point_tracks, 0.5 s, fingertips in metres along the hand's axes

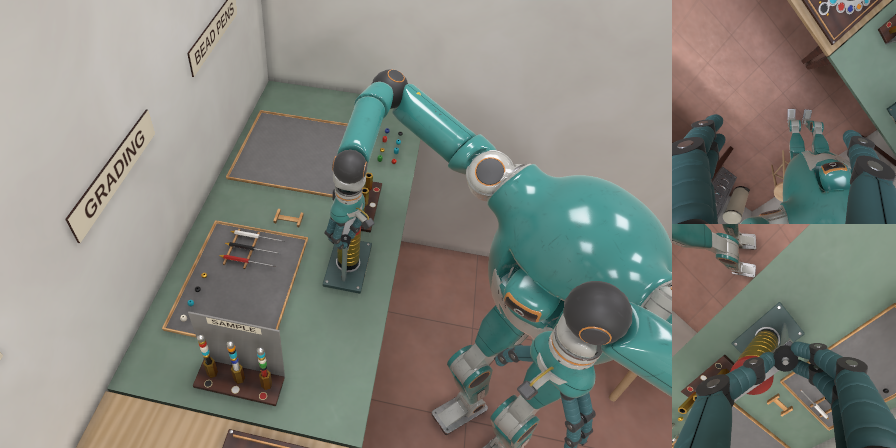R 25 33 1347, -2 66 76, -75 49 -44, 16, tips 0 -17 145, 12 16 146, -12 16 147. L 297 256 815, -2 66 75, -54 -64 55, 126, tips 0 75 145, 12 -74 147, -12 -74 147. Base. Camera 1222, 2 -66 -75
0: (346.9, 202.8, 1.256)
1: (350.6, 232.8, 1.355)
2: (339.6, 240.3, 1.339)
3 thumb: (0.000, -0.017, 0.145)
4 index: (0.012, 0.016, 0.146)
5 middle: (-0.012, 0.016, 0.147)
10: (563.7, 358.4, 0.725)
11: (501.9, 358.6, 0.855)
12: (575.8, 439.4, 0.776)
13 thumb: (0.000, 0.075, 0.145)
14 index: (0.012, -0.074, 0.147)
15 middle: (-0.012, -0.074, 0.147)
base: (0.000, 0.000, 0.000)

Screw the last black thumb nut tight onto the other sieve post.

0: (346.9, 202.4, 1.256)
1: (349.5, 235.8, 1.347)
2: (340.9, 236.6, 1.345)
3 thumb: (0.000, 0.013, 0.128)
4 index: (0.012, -0.007, 0.135)
5 middle: (-0.012, -0.011, 0.134)
10: (563.5, 358.3, 0.725)
11: (501.8, 358.5, 0.856)
12: (575.6, 439.2, 0.776)
